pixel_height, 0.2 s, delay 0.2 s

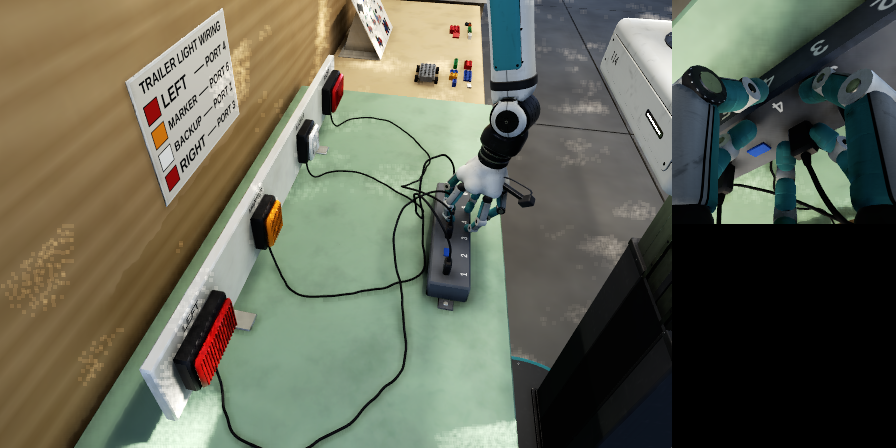R 282 640 731, -15 99 4, -96 -16 21, 48, tips 0 -33 146, 31 -10 146, 17 27 145, -17 27 146, -31 -10 147. Base. Camera 705, 0 67 74, 100 0 0

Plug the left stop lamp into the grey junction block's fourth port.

R466215064500500500501t500496500i505498500m484503494r518504493l495499500 B500500500
